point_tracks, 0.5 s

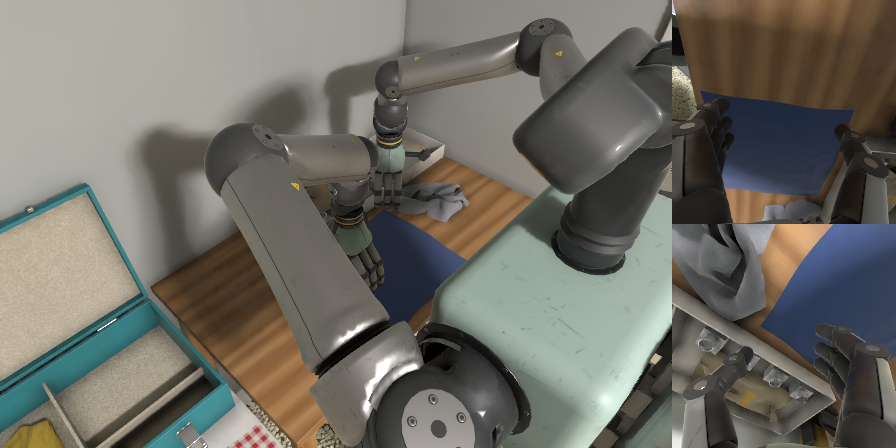R 126 -82 1214, 3 72 69, -5 69 -72, 71, tips 0 -46 145, 23 44 147, 0 44 147, -23 44 147. L 27 98 1046, 2 73 68, -74 -45 51, 120, tips 0 70 145, 23 -68 147, 0 -68 147, -23 -68 147. Base. Camera 886, -3 -72 -69
0: (387.5, 150.5, 1.130)
1: (385.1, 178.6, 1.246)
2: (385.9, 202.1, 1.181)
3: (0.000, -0.046, 0.145)
4: (0.023, 0.044, 0.147)
5: (0.000, 0.044, 0.147)
6: (-0.023, 0.044, 0.147)
10: (347.3, 228.3, 0.964)
11: (324.2, 252.8, 1.082)
12: (372.8, 285.2, 1.011)
13: (0.000, 0.070, 0.145)
14: (0.023, -0.068, 0.147)
15: (0.000, -0.068, 0.147)
16: (-0.023, -0.068, 0.147)
base: (0.000, 0.000, 0.000)

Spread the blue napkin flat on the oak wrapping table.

0: (398.6, 162.7, 1.115)
1: (388.8, 189.2, 1.234)
2: (403.0, 215.3, 1.162)
3: (0.000, -0.052, 0.145)
4: (0.023, 0.051, 0.147)
5: (0.000, 0.050, 0.147)
6: (-0.023, 0.050, 0.147)
10: (354.1, 228.3, 0.982)
11: (331.1, 252.1, 1.100)
12: (378.9, 284.2, 1.028)
